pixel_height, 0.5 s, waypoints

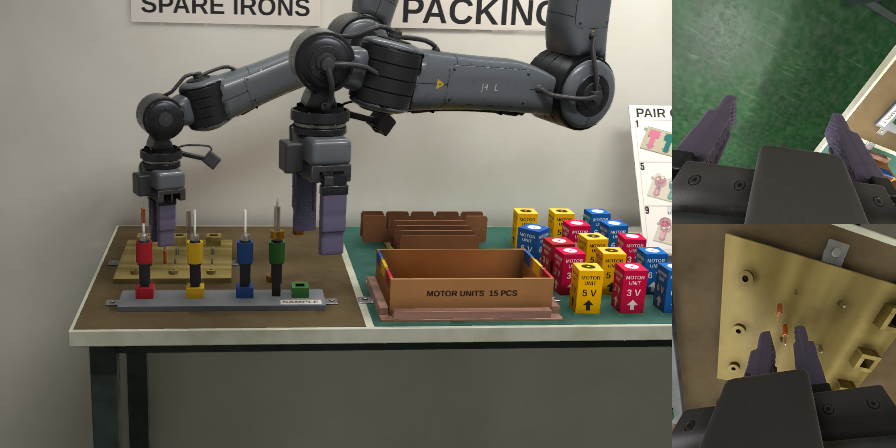R -285 469 1564, 0 100 0, -52 0 86, 22. L -14 322 1113, 0 100 0, -33 0 94, 94. Base. Camera 528, 1 27 96, 100 -3 0

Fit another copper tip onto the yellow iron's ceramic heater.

R162251032500500500500 L316231206 B500500500
